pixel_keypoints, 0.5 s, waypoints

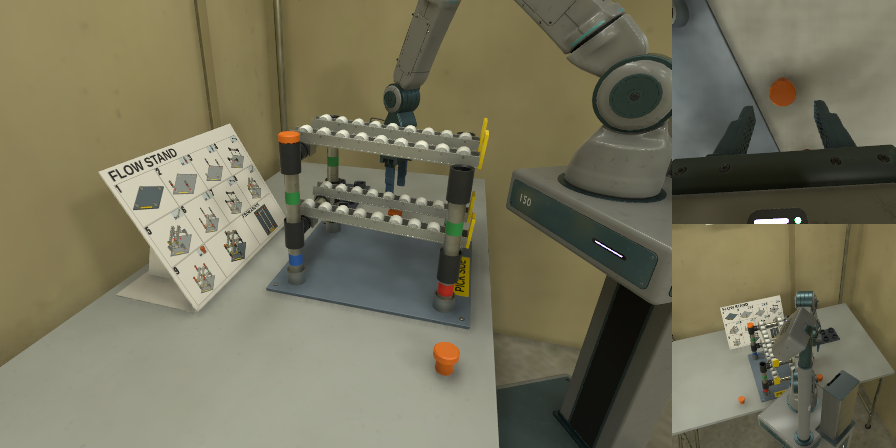R 158 -102 1060, 0 90 44, 53 -37 76, 62. Base. Camera 1227, 0 -90 -43

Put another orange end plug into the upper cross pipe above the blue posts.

R560417530550488529563473527 B500500500
